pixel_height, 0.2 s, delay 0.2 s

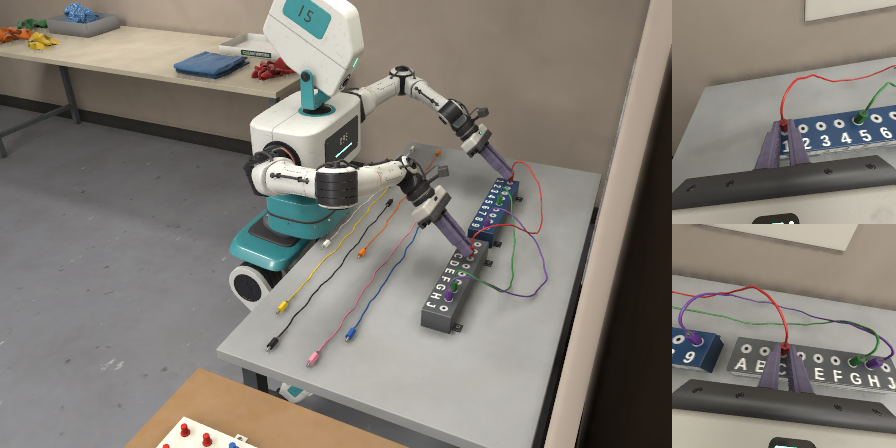R 311 846 1253, 64 70 -33, -45 -1 -89, 13. L 511 842 1658, 68 65 -34, -44 0 -90, 13. Base. Camera 923, -1 52 85, 100 2 0

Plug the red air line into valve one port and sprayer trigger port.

R466250072500500500494 L507174076500500500487 B500500500
